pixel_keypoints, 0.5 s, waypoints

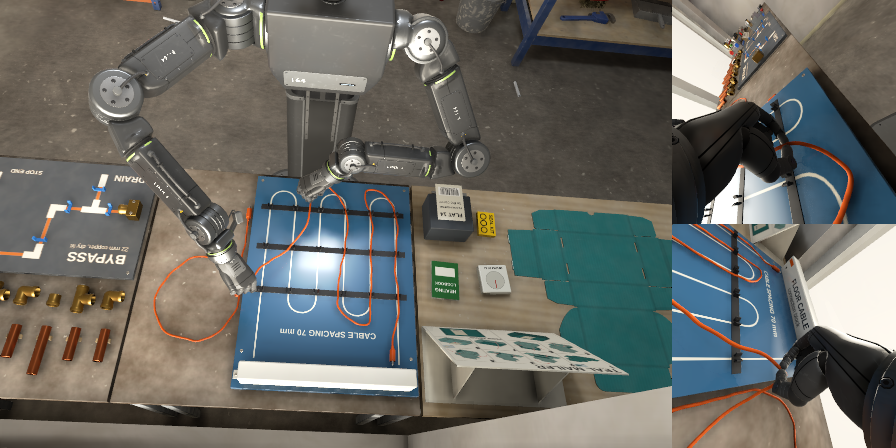R -220 146 1070, -18 53 83, 73 64 -24, 0, tips 14 31 91, 16 44 93, 6 37 53, -8 36 47, -18 35 43. L -70 -76 1260, -7 53 85, 98 -11 15, 0, tips 15 -30 91, 16 -44 92, 6 -37 53, -8 -36 47, -18 -35 43. Base. Camera 1137, 9 -45 -89

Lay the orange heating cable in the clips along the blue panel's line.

R453575519447616507454618512t502511495i503490493m500500500r500500500l500499500 L483415501483456500476455501t501490495i501510493m500500500r500500500l501501501 B500500500
